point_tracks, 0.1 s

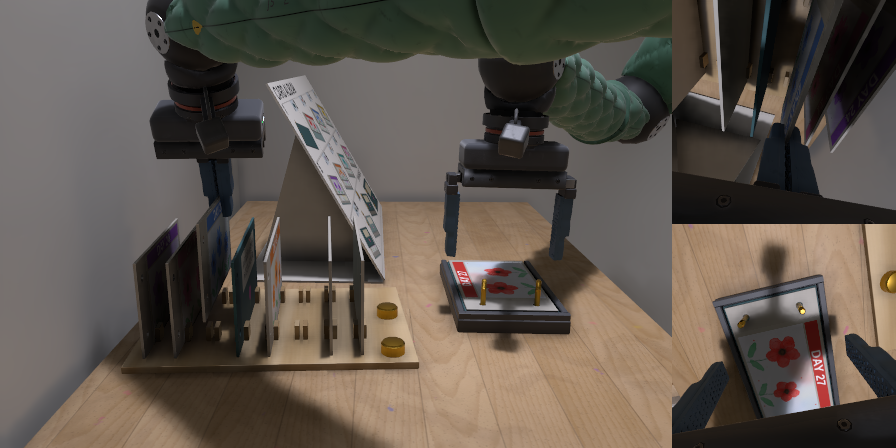R 194 26 696, -2 97 26, -100 -3 5, 110. L -132 -23 688, 0 80 60, -100 1 -1, 2. Base. Camera 1092, -1 -96 -26
0: (512.2, 141.9, 0.665)
1: (559.3, 247.5, 0.692)
2: (446.0, 243.6, 0.699)
10: (206.2, 107.1, 0.616)
11: (210.5, 203.0, 0.688)
12: (229.7, 202.7, 0.689)
base: (0.000, 0.000, 0.000)

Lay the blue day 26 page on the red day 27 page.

0: (516.3, 113.8, 0.652)
1: (549.6, 228.0, 0.683)
2: (436.8, 211.2, 0.682)
10: (205.4, 61.6, 0.608)
11: (210.9, 163.4, 0.680)
12: (228.6, 163.2, 0.680)
